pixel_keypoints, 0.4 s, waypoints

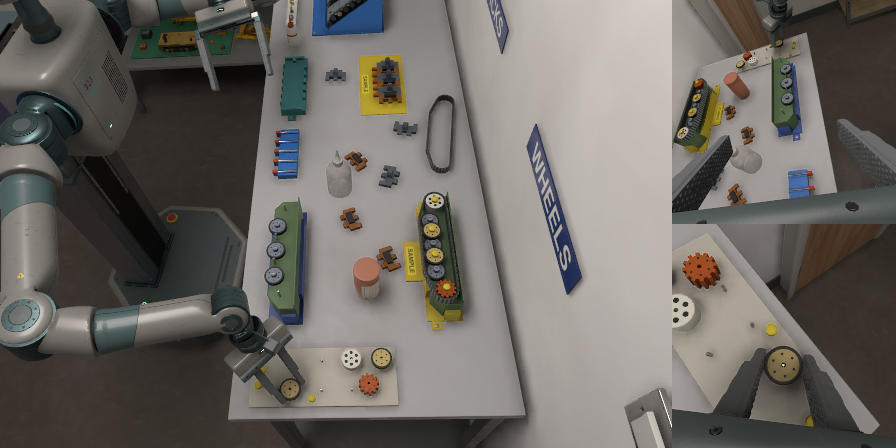R -100 352 1072, 38 74 55, -71 62 -34, 45. L -223 -345 1178, 23 96 15, -96 20 20, 128. Base. Camera 1122, -6 -54 -84

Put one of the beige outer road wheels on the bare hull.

R426691491462727490443755493 L392204500377293500434269500
